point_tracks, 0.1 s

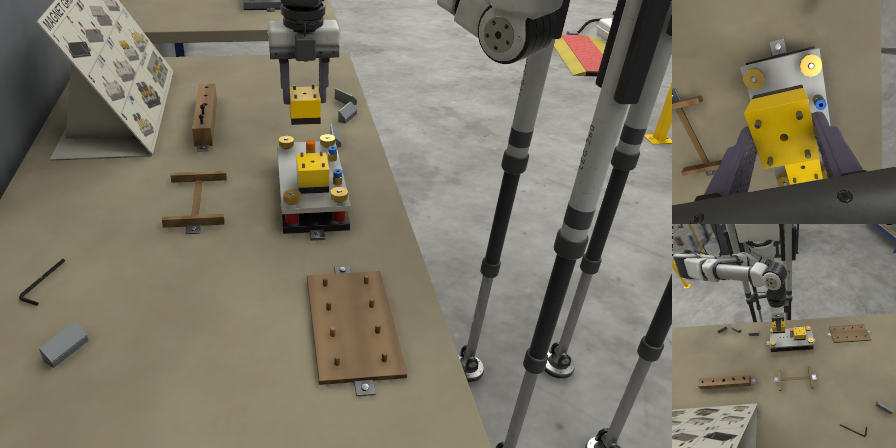R -53 -219 1064, -1 81 59, 99 -6 10, 50. Base. Camera 608, 2 -81 -58
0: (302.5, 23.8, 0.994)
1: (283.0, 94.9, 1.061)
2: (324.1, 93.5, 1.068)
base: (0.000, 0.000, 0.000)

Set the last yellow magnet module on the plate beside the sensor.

0: (306.3, 29.2, 0.981)
1: (289.4, 100.8, 1.048)
2: (325.1, 99.6, 1.054)
